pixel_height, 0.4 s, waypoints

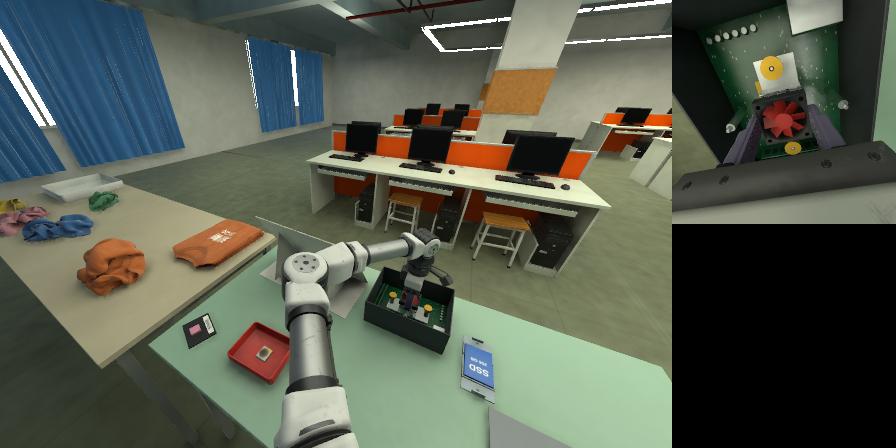R 248 587 515, 0 100 0, -48 0 -88, 59. Base. Camera 673, 0 51 86, 100 0 0

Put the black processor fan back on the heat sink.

R409298080500500500493 B500500500
